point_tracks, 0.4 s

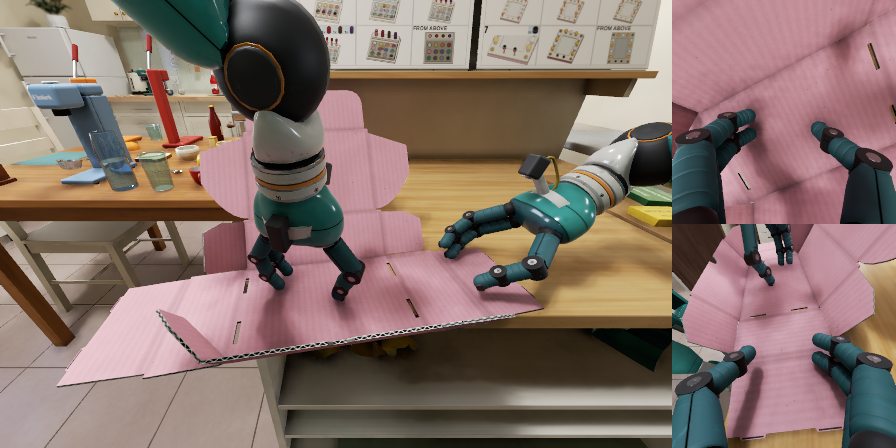R 177 49 339, -81 55 18, -9 -43 90, 62, tips 0 -40 145, 12 39 146, -12 39 147. L -33 73 318, 3 74 67, 94 21 -27, 61, tips 0 39 145, 12 -39 146, -12 -39 146. Base. Head 0 30. Camera 1063, 0 -87 -50
0: (553.1, 209.2, 0.317)
1: (485.9, 278.8, 0.302)
2: (451.1, 244.2, 0.375)
3: (0.000, -0.040, 0.145)
4: (0.012, 0.039, 0.146)
5: (-0.012, 0.039, 0.147)
10: (296.0, 206.2, 0.238)
11: (338.6, 289.8, 0.307)
12: (280.3, 272.5, 0.329)
13: (0.000, 0.039, 0.145)
14: (0.012, -0.039, 0.146)
15: (-0.012, -0.039, 0.146)
base: (0.000, 0.000, 0.000)
head: (-0.002, 0.522)

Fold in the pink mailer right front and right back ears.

0: (552.7, 209.8, 0.317)
1: (485.8, 279.4, 0.302)
2: (450.8, 244.6, 0.376)
3: (0.000, -0.041, 0.146)
5: (-0.012, 0.040, 0.147)
10: (295.9, 217.9, 0.244)
11: (338.0, 297.5, 0.313)
12: (279.7, 279.5, 0.335)
13: (0.000, 0.040, 0.145)
